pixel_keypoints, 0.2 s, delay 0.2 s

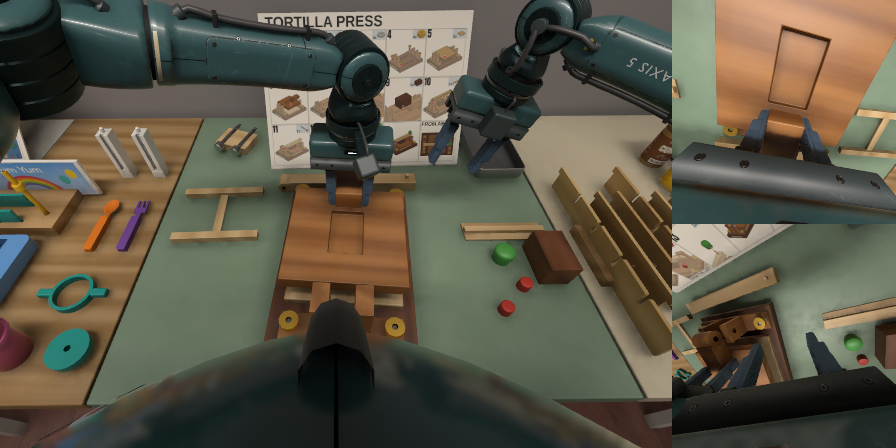R 192 -104 533, -25 59 77, 97 21 16, 60. L 21 -45 534, -1 64 77, -100 -6 4, 42. Base. Head 0 51. Camera 503, 0 -63 -78

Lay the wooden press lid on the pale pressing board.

R664304499595394500638410498 L515369514496461509528463510 B500500500
